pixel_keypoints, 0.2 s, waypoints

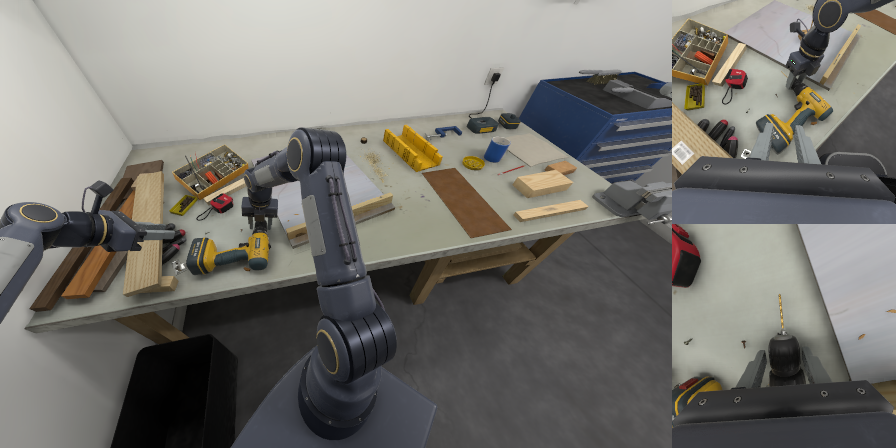R -269 5 891, -22 62 75, 97 4 25, 50. L -435 19 632, 39 5 92, 83 42 -37, 30. Camera 706, 0 -66 -75

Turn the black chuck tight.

R407469494414504513433496488 L270507500
